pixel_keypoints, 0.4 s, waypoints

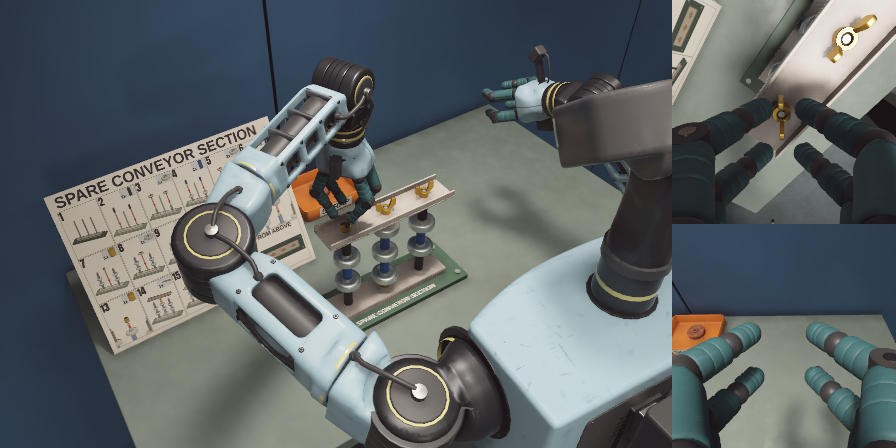R 303 -231 1192, -45 -19 87, 85 -37 36, 30, tips 19 -23 131, 19 23 131, -19 24 131, -19 -23 131. L 17 -29 1033, 3 73 68, 93 23 -29, 14, tips 19 15 131, 19 -15 131, -19 -16 131, -19 15 131. Base. Camera 941, -4 -73 -68

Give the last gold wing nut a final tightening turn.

R709314500652318501671308499t500500500i500500500m500500500r500500500 L506382500520477499497470499t500500500i500499500m500499500r500500500 B500500500
